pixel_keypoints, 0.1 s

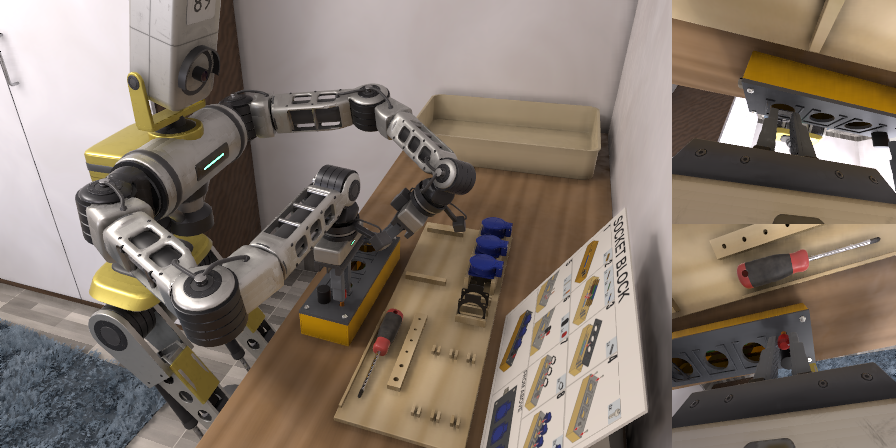R 10 118 1003, 4 86 51, -39 48 -78, 16. L 100 27 1154, -56 55 62, -39 49 -78, 18. Base. Camera 707, -4 -86 -51

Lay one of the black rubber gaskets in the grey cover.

R502519505507598499503608511 L585469500544524502550512498 B500500500
